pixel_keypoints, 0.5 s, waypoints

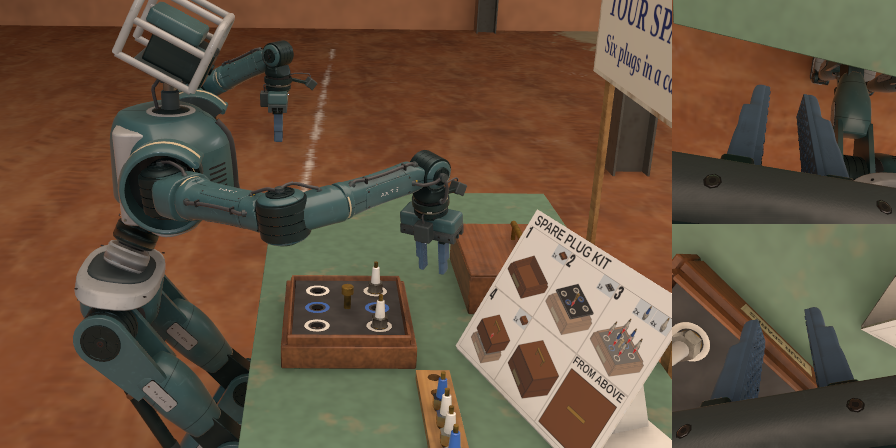R 188 78 1751, 9 85 52, 86 20 -47, 31. L -147 -227 2313, -2 93 37, 2 37 -93, 22. Base. Camera 841, 1 -93 -36

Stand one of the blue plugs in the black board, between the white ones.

R593480500583554500607563500 L442298500 B503488492
